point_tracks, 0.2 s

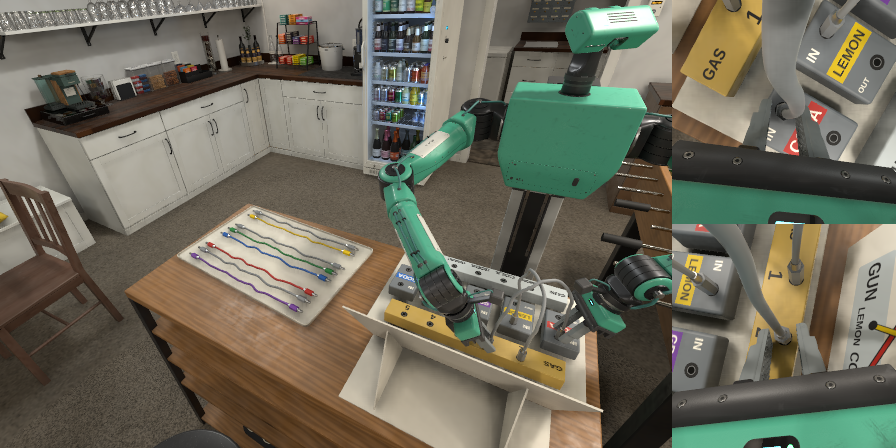R 356 276 802, 64 68 35, -18 58 -79, 27. L 539 257 808, -38 72 59, 17 -57 81, 27. Base. Camera 775, -5 -82 -57
0: (460.0, 310.2, 0.759)
1: (484.5, 331.9, 0.820)
2: (488.0, 348.8, 0.783)
10: (604.8, 301.8, 0.737)
11: (558.5, 323.2, 0.826)
12: (565.7, 339.4, 0.789)
base: (0.000, 0.000, 0.000)

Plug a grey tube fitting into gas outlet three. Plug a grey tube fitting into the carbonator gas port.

0: (454.8, 307.0, 0.755)
1: (479.8, 328.9, 0.816)
2: (483.1, 345.8, 0.779)
10: (613.6, 298.5, 0.730)
11: (566.0, 320.5, 0.819)
12: (573.6, 336.7, 0.781)
